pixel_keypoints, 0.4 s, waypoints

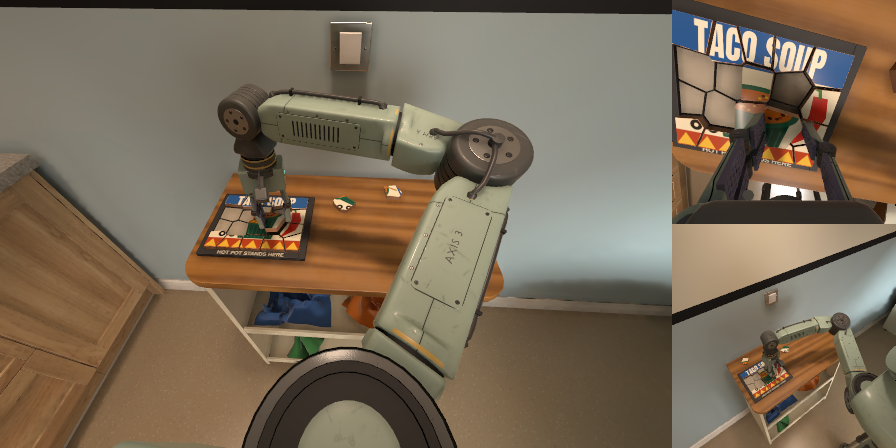R -147 -20 597, 0 67 75, 99 -12 11, 47. Base. Camera 1342, 0 -66 -75

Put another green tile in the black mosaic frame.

R427428507425490506450486505
